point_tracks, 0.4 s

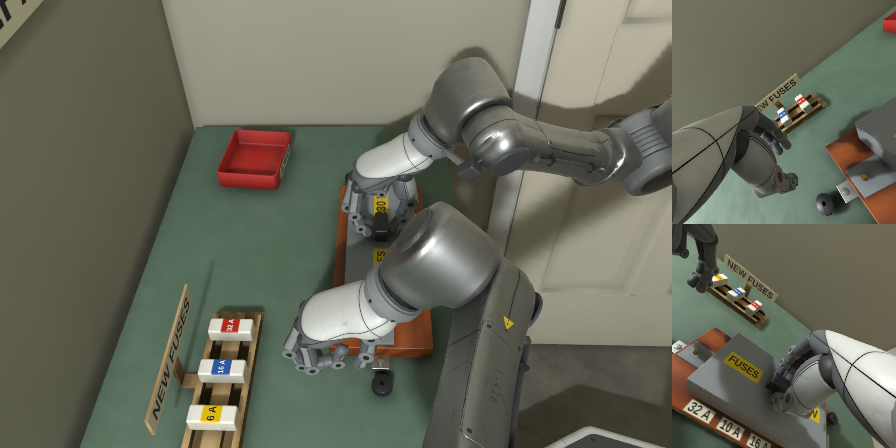R 64 0 876, 4 71 71, -100 -1 7, 23, tips 15 30 134, 25 70 135, 7 68 135, -11 43 71. L 2 161 725, 4 71 70, 100 0 -6, 37, tips 14 -24 134, 25 -77 135, 7 -77 136, -11 -43 71. Base. Camera 713, -4 -71 -71
0: (380.3, 158.8, 0.791)
1: (394.1, 223.4, 0.875)
2: (364.5, 223.2, 0.877)
3: (0.015, 0.030, 0.134)
4: (0.025, 0.070, 0.135)
5: (0.007, 0.068, 0.135)
6: (-0.011, 0.043, 0.071)
10: (331.6, 294.1, 0.641)
11: (360.2, 357.3, 0.724)
12: (312.9, 356.7, 0.727)
13: (0.014, -0.024, 0.134)
14: (0.025, -0.077, 0.135)
15: (0.007, -0.077, 0.136)
16: (-0.011, -0.043, 0.071)
base: (0.000, 0.000, 0.000)

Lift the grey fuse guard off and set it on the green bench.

0: (380.3, 158.7, 0.791)
1: (391.2, 223.4, 0.875)
2: (367.5, 223.2, 0.877)
3: (0.015, 0.032, 0.134)
4: (0.025, 0.063, 0.135)
5: (0.007, 0.066, 0.135)
10: (305.1, 291.0, 0.642)
11: (334.9, 359.8, 0.719)
12: (290.8, 346.9, 0.734)
13: (0.015, -0.024, 0.134)
15: (0.007, -0.078, 0.136)
